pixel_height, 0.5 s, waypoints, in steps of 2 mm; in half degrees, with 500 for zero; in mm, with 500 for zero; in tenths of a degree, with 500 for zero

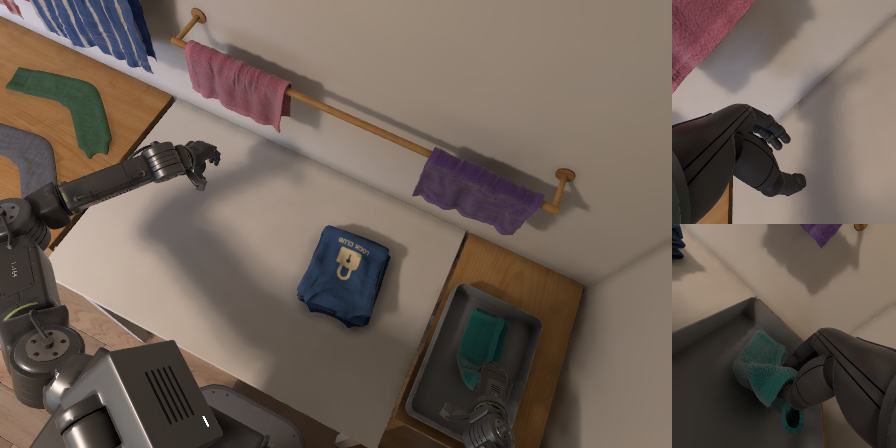R 401 1112 166, 11 97 22, 42 -25 87, 5, tips 5 33 103, 14 49 104, 4 53 106, -11 49 103, -23 47 92. L -228 1077 642, 2 100 4, -44 5 -90, 39, tips 12 -14 105, 18 -65 105, 3 -65 105, -11 -66 102, -23 -67 92. Base. Camera 1999, 7 90 43, 100 -8 0

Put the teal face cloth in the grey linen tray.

R474382435496500503495t511528485i502485494m500490496r501494498l500501500 L207169461500500500501t500499500i500500500m500500500r500501500l500500500 B500500500
